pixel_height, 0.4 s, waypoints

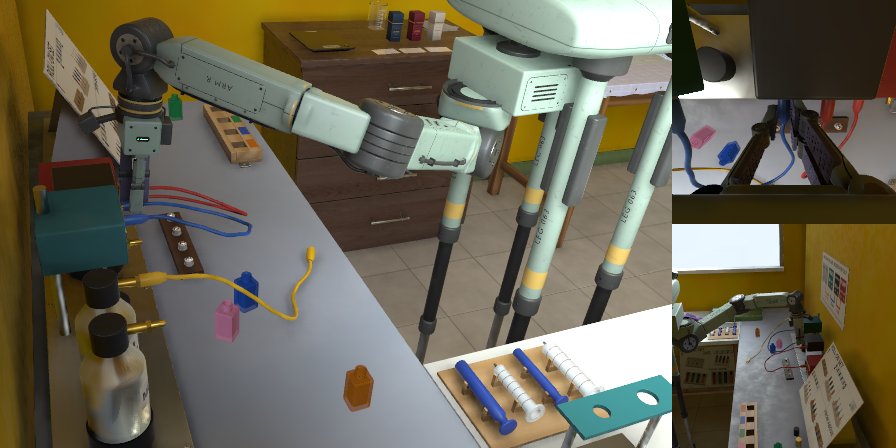R -274 531 888, -11 99 -5, -38 1 93, 14. Base. Camera 674, 5 53 85, 100 -9 0

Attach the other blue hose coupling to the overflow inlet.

R130198142499500502486
